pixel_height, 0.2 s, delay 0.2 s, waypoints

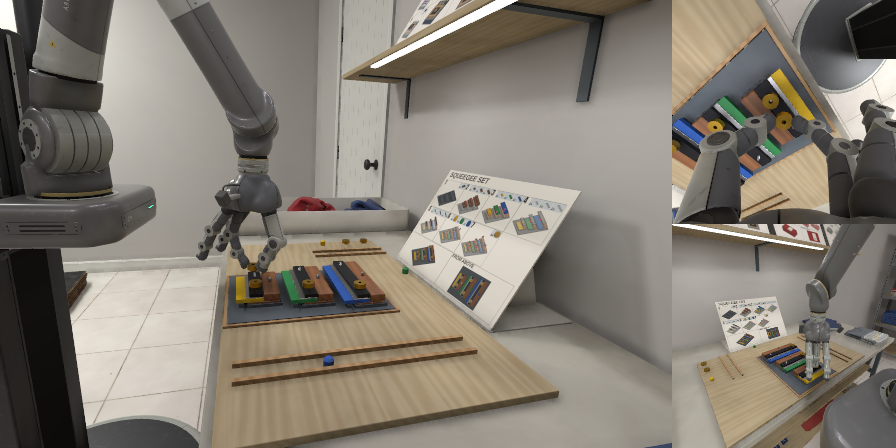R -160 245 698, -2 100 0, -91 -2 41, 21, tips 0 -23 176, 30 105 171, 0 21 178, -30 109 169. Base. Camera 341, 1 23 97, 100 -4 0

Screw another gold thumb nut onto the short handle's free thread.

R253256089500449500486t500504499i500500500m500494498r500500500 B500500501
